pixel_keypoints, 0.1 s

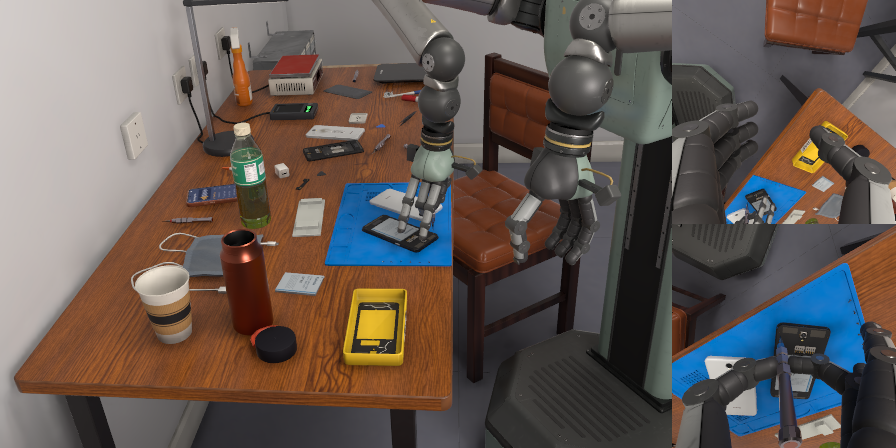R 190 -26 1438, 1 84 54, -54 46 -70, 5, tips 0 -13 129, 23 81 144, 0 10 131, -23 81 144. L 289 35 1012, -8 90 42, -91 10 -40, 52, tips 0 36 145, 23 -34 146, 0 -34 146, -23 -34 146. Base. Camera 770, -8 -87 -49

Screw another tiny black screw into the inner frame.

R582398495583478490583485491t500522483i500501500m500467469r500501500 L722416500684540501723531499t500500500i500500500m500500500r500500500 B500500500
